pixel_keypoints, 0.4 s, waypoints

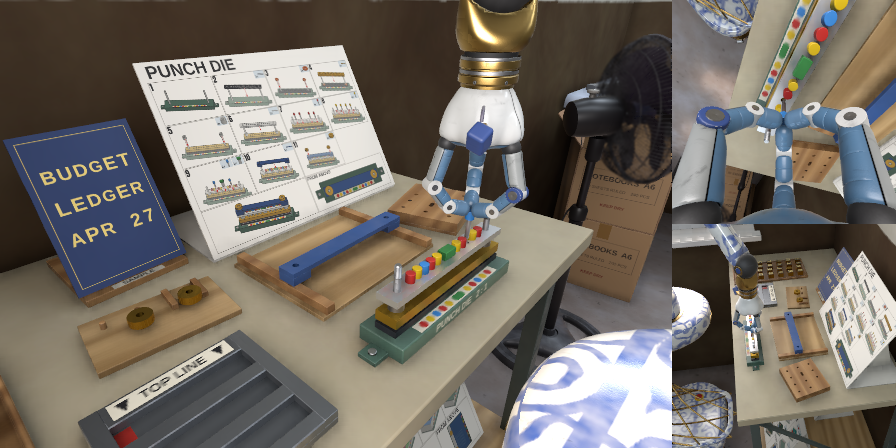R 161 -13 516, 2 89 45, -66 -33 68, 5, tips 0 -11 132, 8 5 132, -10 6 132. Base. Camera 1126, -2 -90 -44

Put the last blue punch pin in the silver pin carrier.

R644343507638494509624487502t500503498i496498496m505497497 B500500500
